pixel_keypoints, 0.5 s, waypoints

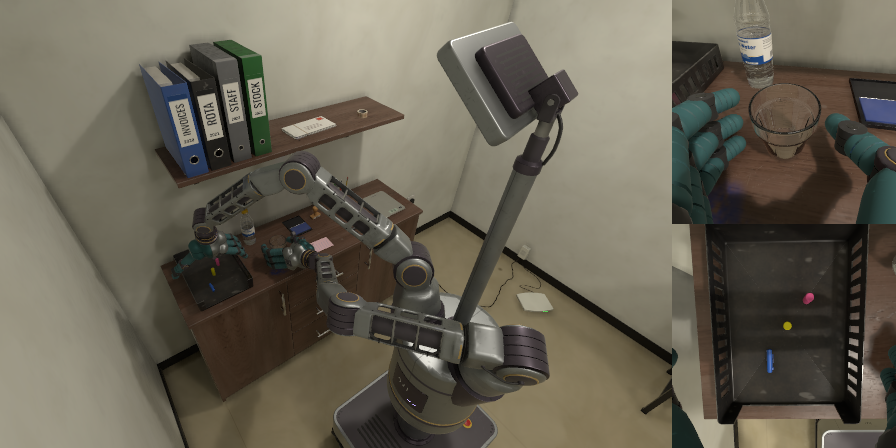R -562 173 1547, -23 54 81, 82 -35 46, 202, tips 0 -150 209, 37 147 215, 0 148 215, -37 148 215. L -284 113 1727, -67 -17 72, 71 -44 55, 114, tips 0 72 232, 37 -70 235, 0 -70 235, -37 -70 235. Camera 1263, 2 -76 -65

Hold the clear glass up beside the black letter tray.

R373537500350571500398542500t500500500i500501499m500501499r500500500 L455539503451524500432540505t500497499i500504499m500504499r500504499
